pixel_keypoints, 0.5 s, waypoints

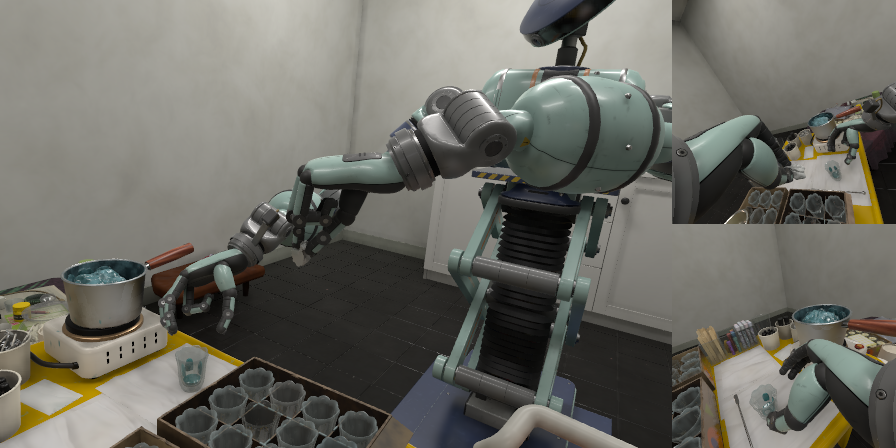R -212 155 656, 3 87 -48, -99 -5 -15, 57, tips 15 12 124, 24 83 125, 6 85 125, -10 40 66. L -35 20 494, -42 84 34, 90 41 11, 0, tips 14 -37 125, 17 -54 126, 7 -45 64, -10 -42 57. Camera 896, 8 -97 -22

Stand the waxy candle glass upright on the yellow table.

R370552495386659494336658495t500499500i500499501m500497500r500501500 L514385499t502490497i501509497m500500500r500500500
